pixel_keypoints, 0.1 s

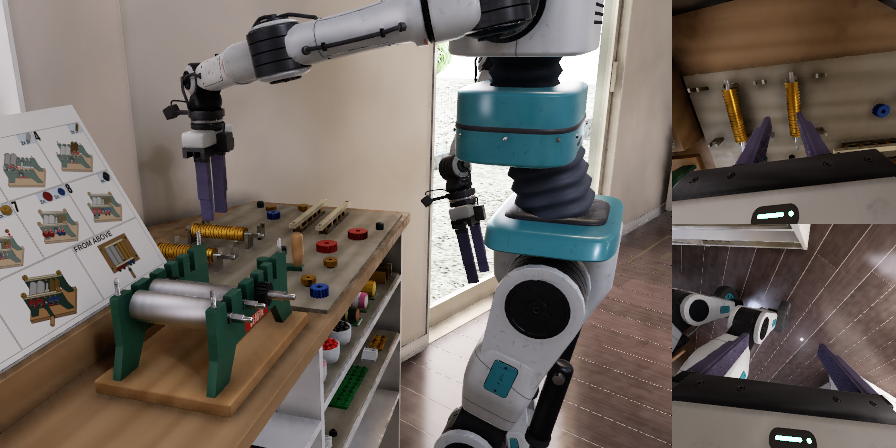R 342 116 1489, 22 97 3, 40 -12 91, 128. L -245 -27 1250, 2 95 30, 28 -29 92, 47. Base. Camera 1175, -2 -95 -30

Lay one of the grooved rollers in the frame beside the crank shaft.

R630498500 L374391500386472500371485500 B500500478
